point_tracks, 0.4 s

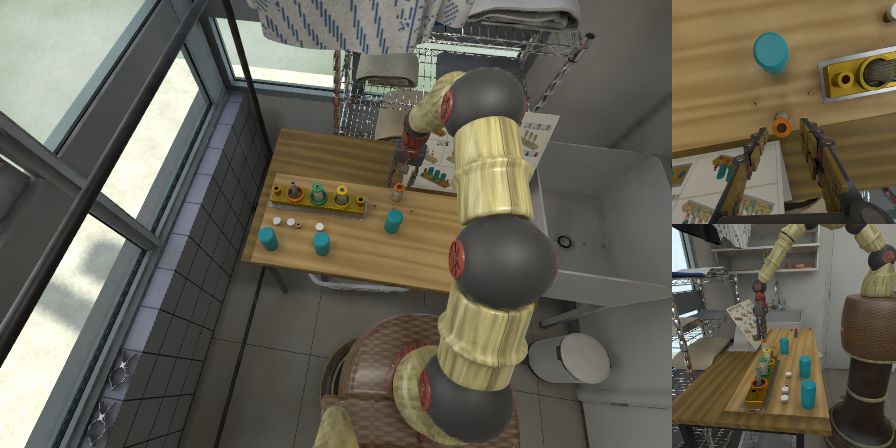R 225 -152 1116, -1 45 89, -95 -27 13, 51. Base. Camera 1070, 0 -44 -90
0: (406.7, 157.7, 1.008)
1: (409.7, 181.9, 1.111)
2: (389.7, 176.8, 1.120)
base: (0.000, 0.000, 0.000)

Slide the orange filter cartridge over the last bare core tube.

0: (407.1, 160.3, 1.021)
1: (410.1, 184.1, 1.124)
2: (390.3, 178.8, 1.133)
